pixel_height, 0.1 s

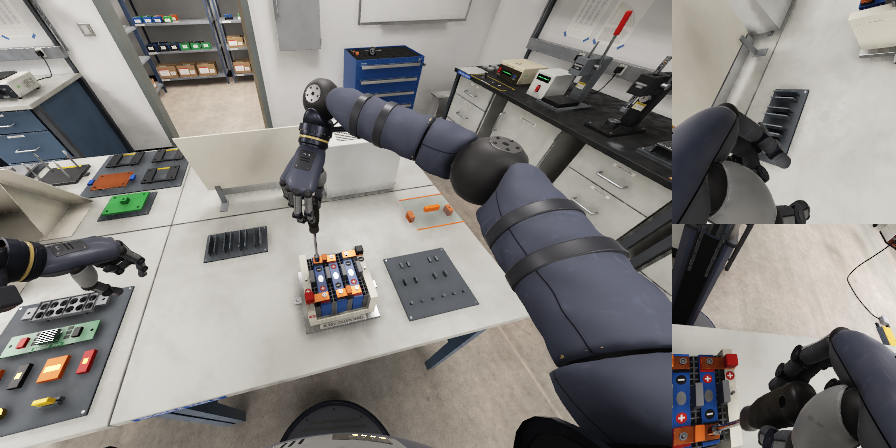R -52 372 375, 0 100 0, -38 0 -93, 29, tips 15 22 125, 24 65 126, 6 67 125, -10 40 66, -21 39 59. L -418 433 239, 0 100 0, -53 0 -85, 19, tips 15 -23 125, 16 -70 125, 6 -43 74, -10 -40 66, -21 -39 59. Base. Camera 676, 0 74 67, 100 0 0

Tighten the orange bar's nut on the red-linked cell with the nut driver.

R312210303500500500482t502521494i499491497m499493497r500500497l501500497 L128280243500500500499t500500500i500500500m500499500r500500500l500500500 B500500500
